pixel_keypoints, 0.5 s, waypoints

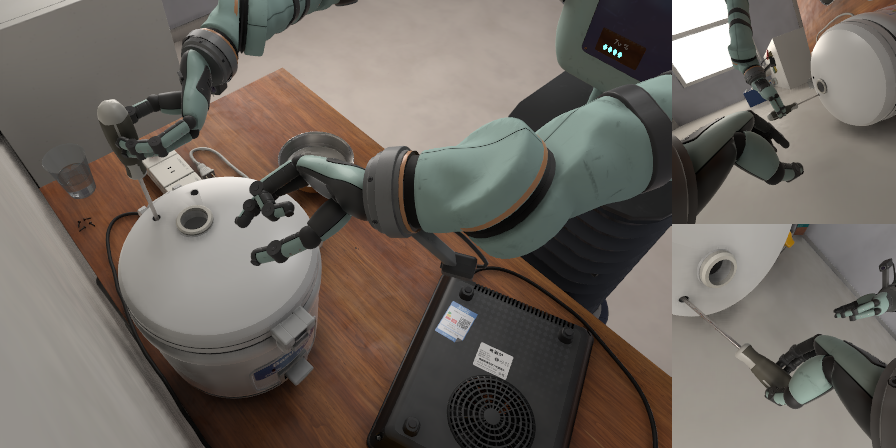R -223 -95 547, -88 42 -21, 47 73 -50, 23, tips 12 20 104, 20 56 106, 5 56 105. L -67 9 429, -81 56 16, 41 74 -54, 15, tips 13 -20 104, 13 -59 105, 5 -37 62. Camera 778, 1 -59 -80

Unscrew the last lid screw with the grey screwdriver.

R371272540281354497297373518t504518495i499490497m499492497 L535390501426543498410490503t500501500i500500500m500501500
